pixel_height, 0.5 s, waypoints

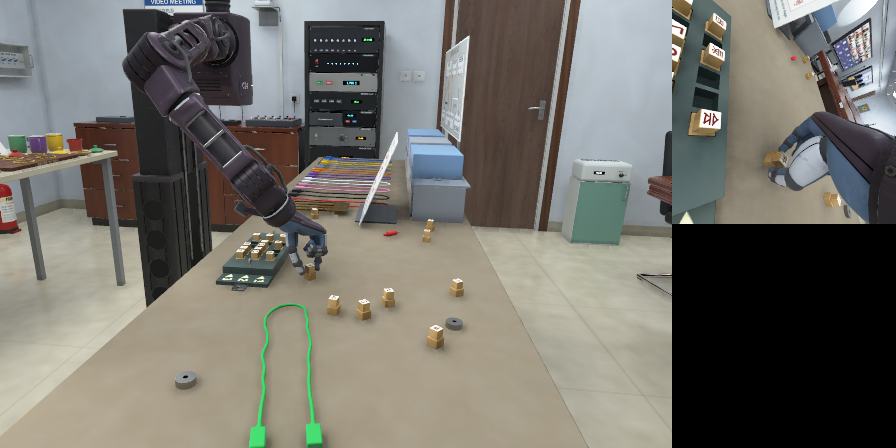R -47 336 848, 16 97 -19, 77 -1 63, 11, tips 12 22 104, 13 56 106, 6 36 62, -8 34 55, -17 33 50. Base. Camera 359, 0 28 96, 100 -1 0

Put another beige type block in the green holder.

R308266024500500500489t500508501i501492500m500500500r500500500l500500500 B500500500
